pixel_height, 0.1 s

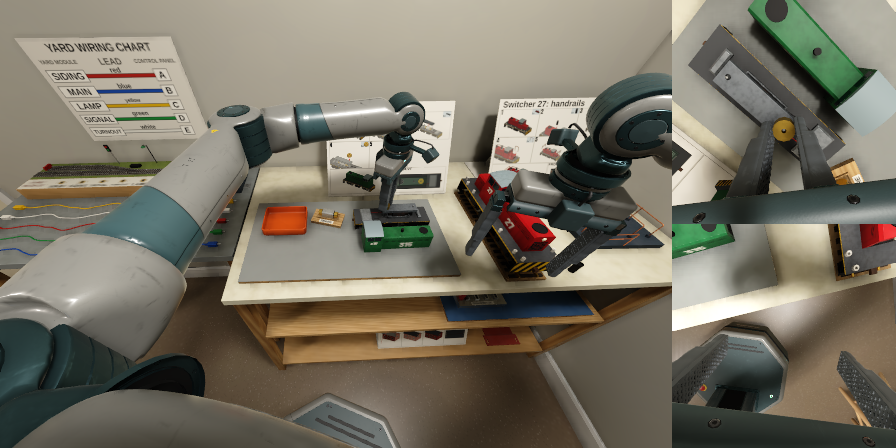R 324 370 261, 0 100 0, 94 0 -33, 128. L 145 474 526, 0 100 0, -57 0 -82, 24. Camera 562, 0 73 68, 100 0 0

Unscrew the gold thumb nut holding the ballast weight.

R510256193500500500500 L385203088500424499476
